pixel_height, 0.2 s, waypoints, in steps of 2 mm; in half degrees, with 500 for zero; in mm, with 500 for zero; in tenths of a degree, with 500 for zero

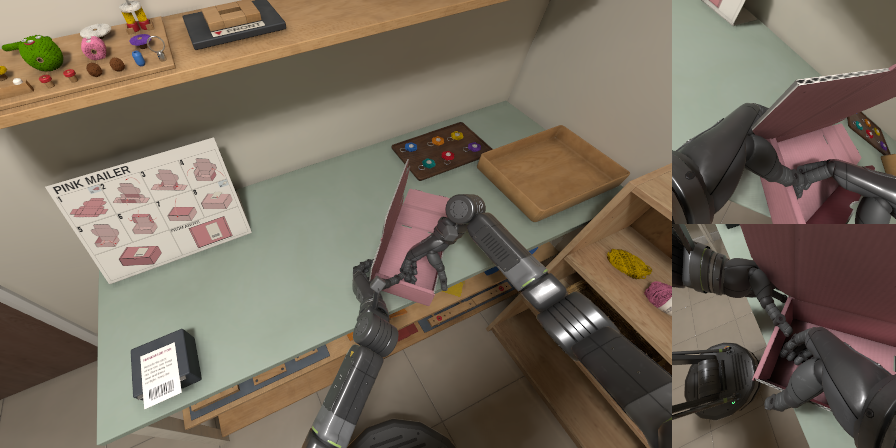R 192 770 371, 10 78 -61, -89 34 29, 66, tips 13 -3 124, 20 76 125, 4 79 125, -12 78 122, -27 79 109. L 91 755 409, 62 40 68, 78 -26 -57, 77, tips 14 4 125, 21 -80 125, 4 -95 125, -12 -100 122, -28 -82 109. Base. Camera 1640, -4 80 60, 100 4 0

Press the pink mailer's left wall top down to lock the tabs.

R422283434500500500501t500499500i500500500m500500500r500500500l500500500 L380273432501499505483t464479492i500500500m500499500r500500500l500499501 B500500500
